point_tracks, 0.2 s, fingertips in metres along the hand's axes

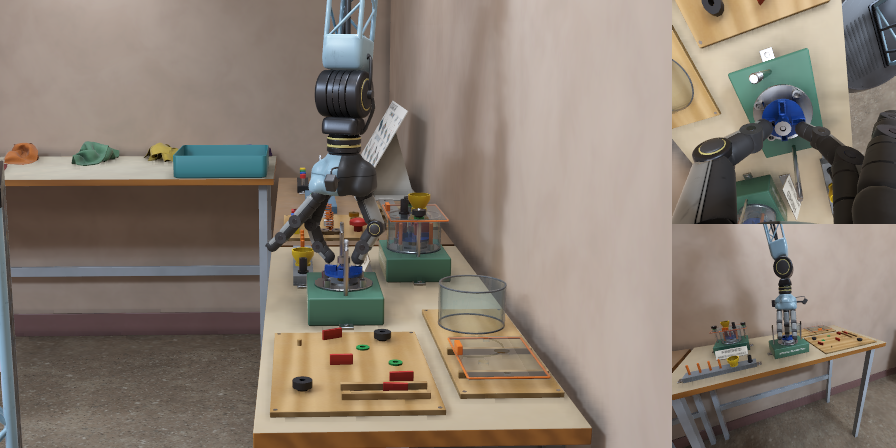R 13 48 1680, -1 98 20, -96 -7 28, 30, tips 0 -28 176, 30 122 160, 0 26 178, -30 124 157. Camera 484, 0 -98 -20
0: (342.7, 183.4, 1.656)
1: (355.8, 251.4, 1.673)
2: (328.6, 249.3, 1.687)
3 thumb: (0.000, -0.028, 0.176)
4 index: (0.030, 0.122, 0.160)
5 middle: (0.000, 0.026, 0.178)
6 ring: (-0.030, 0.124, 0.157)

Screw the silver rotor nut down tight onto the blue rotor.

0: (342.7, 184.1, 1.655)
1: (356.2, 250.6, 1.684)
2: (327.9, 251.6, 1.675)
4 index: (0.030, 0.126, 0.155)
